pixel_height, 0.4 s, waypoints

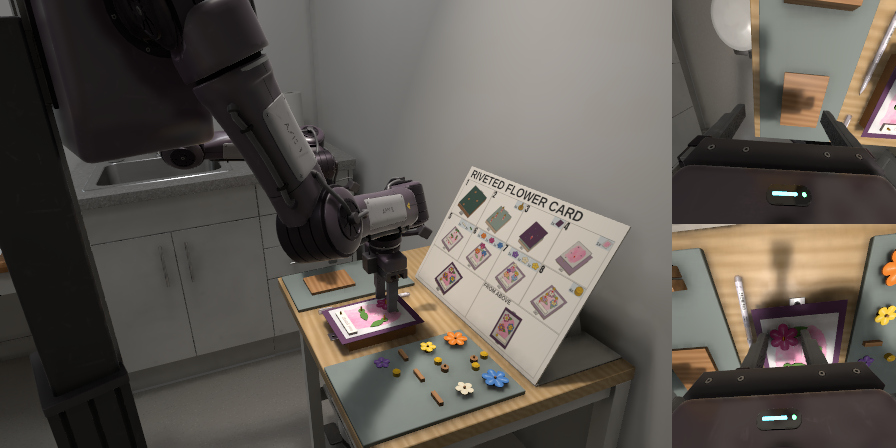R 76 524 855, 0 100 0, 33 0 -94, 47. L -57 480 1034, 0 100 0, 33 0 -94, 110. Base. Camera 567, -2 37 93, 100 6 0

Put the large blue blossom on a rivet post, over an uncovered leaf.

R391292066500506500500 L324247087
